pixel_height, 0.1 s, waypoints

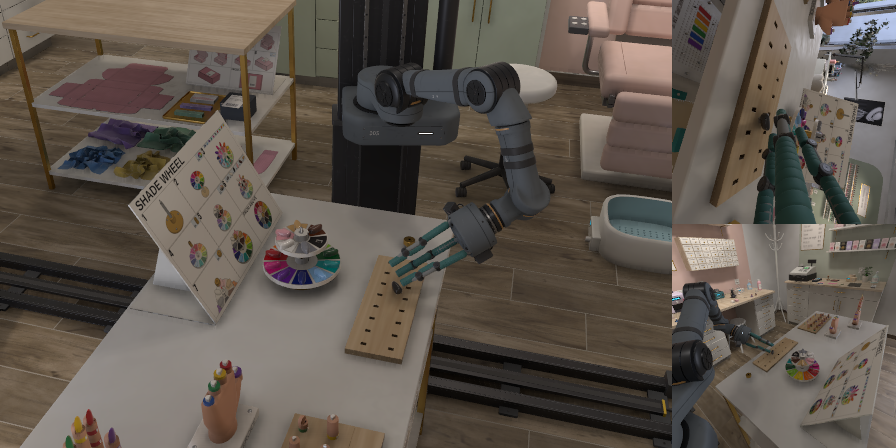R 146 916 1161, -85 47 -23, -14 -63 -76, 37. Base. Camera 985, 1 57 82, 100 -1 0

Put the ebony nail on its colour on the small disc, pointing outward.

R400270069493507487495 B500500500
